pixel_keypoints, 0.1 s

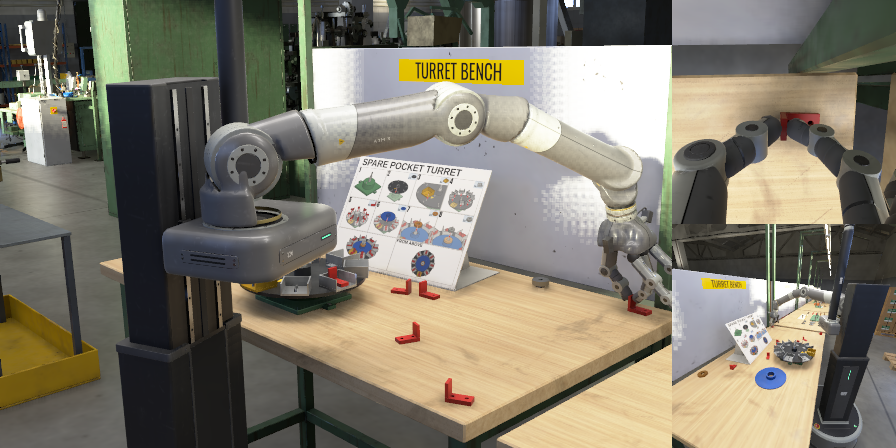R 628 144 1695, 24 91 34, 60 14 -79, 3, tips 0 -14 176, 30 125 157, 0 12 178, -30 122 160. Base. Camera 1450, -3 -97 -23

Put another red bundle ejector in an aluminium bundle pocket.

R786524500789599499796601502t500514493i500493506m500477488r500495504 B500500500
